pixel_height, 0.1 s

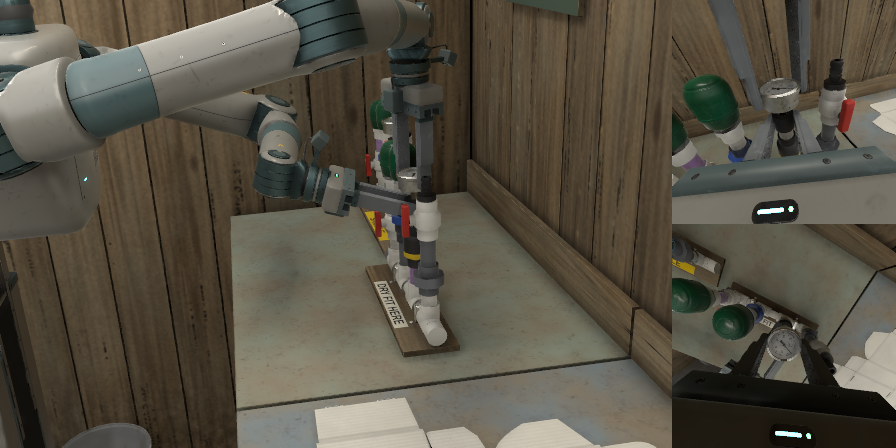R 111 407 1281, 1 100 1, 44 0 -90, 60. L 115 465 1281, 96 29 -4, -4 -1 -100, 34. Base. Camera 682, -2 36 93, 100 6 0

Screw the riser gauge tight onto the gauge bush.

R413177274500575500490 L416206217500500500466 B500500500
